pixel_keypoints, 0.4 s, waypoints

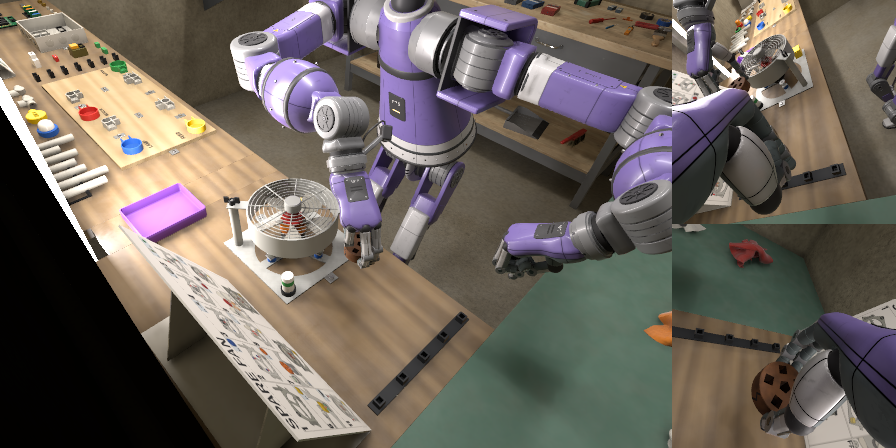R 44 39 743, -4 72 69, 27 67 -69, 51, tips 15 12 125, 24 79 125, 6 79 125, -10 43 56. L 290 82 686, -5 72 70, 86 39 -34, 0, tips 21 -44 81, 18 -48 125, 6 -43 75, -10 -40 66. Base. Camera 727, 4 -72 -70

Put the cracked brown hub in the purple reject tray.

R450402558451467544456497560t501523497i499489499m500489498r500500500 L704495500682578500670570500t500499500i500500500m500500500r500500500 B500500500
